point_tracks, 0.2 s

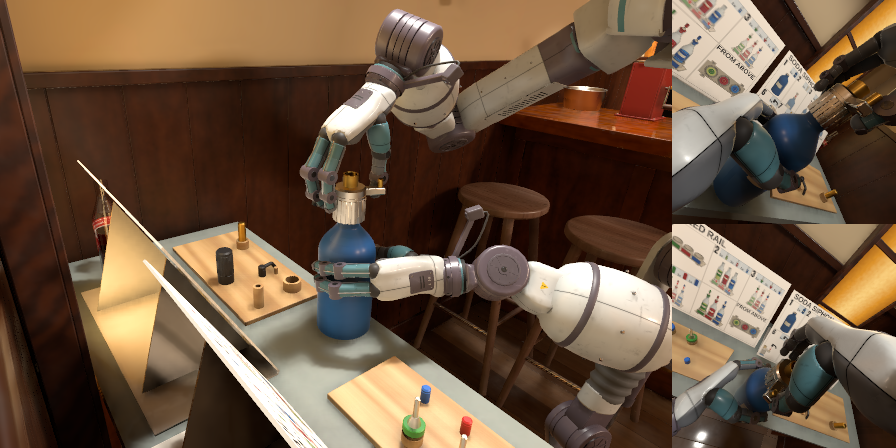R 24 -49 711, -3 92 40, -83 20 -53, 77, tips 19 9 153, 34 106 155, 10 107 155. L 15 64 771, -74 -13 65, 66 -28 69, 87, tips 21 -6 153, 30 -113 155, 7 -114 154. Base. Camera 498, 3 -91 -40
0: (353.7, 115.9, 0.663)
1: (374.0, 187.0, 0.736)
2: (324.8, 197.3, 0.685)
3: (0.019, 0.009, 0.153)
4: (0.034, 0.106, 0.155)
5: (0.010, 0.107, 0.155)
10: (402.1, 274.0, 0.693)
11: (362.7, 249.7, 0.808)
12: (322.7, 271.0, 0.734)
13: (0.021, -0.006, 0.153)
14: (0.030, -0.113, 0.155)
15: (0.007, -0.114, 0.154)
base: (0.000, 0.000, 0.000)

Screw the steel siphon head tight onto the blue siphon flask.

0: (352.9, 115.9, 0.662)
1: (374.5, 188.4, 0.731)
2: (323.0, 196.0, 0.690)
3: (0.029, 0.011, 0.154)
5: (0.008, 0.105, 0.154)
10: (402.3, 276.2, 0.695)
11: (359.0, 253.8, 0.804)
12: (326.3, 272.0, 0.741)
13: (0.020, -0.043, 0.149)
14: (0.029, -0.089, 0.155)
15: (0.007, -0.100, 0.153)
